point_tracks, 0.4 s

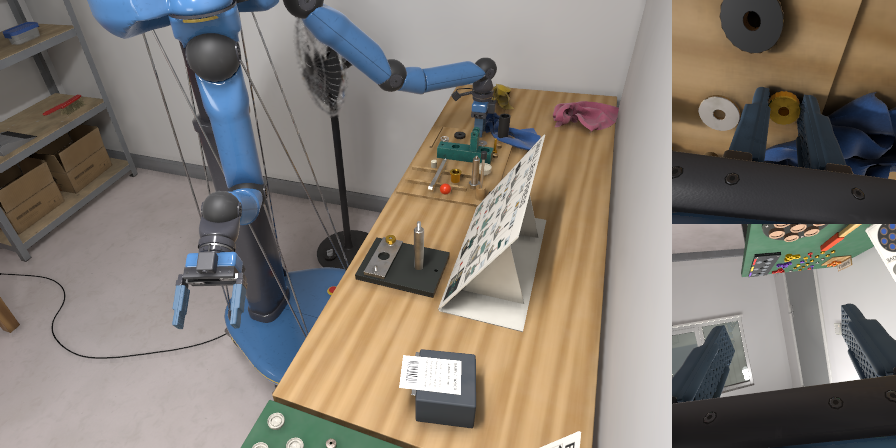R -229 171 922, -2 89 -45, 99 -4 -11, 94. L 502 -325 1817, 9 78 62, 40 -59 70, 27. Base. Camera 1717, -10 -78 -61
0: (214.3, 257.1, 0.976)
1: (175.3, 319.8, 0.929)
2: (237.1, 318.9, 0.916)
10: (481.1, 98.3, 1.743)
11: (479.8, 127.0, 1.834)
12: (476.9, 133.3, 1.801)
base: (0.000, 0.000, 0.000)

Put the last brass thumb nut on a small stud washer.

0: (214.3, 257.2, 0.976)
1: (175.2, 319.9, 0.929)
2: (237.0, 319.0, 0.916)
10: (481.4, 95.1, 1.737)
11: (479.2, 125.9, 1.817)
12: (478.0, 128.6, 1.803)
base: (0.000, 0.000, -0.001)
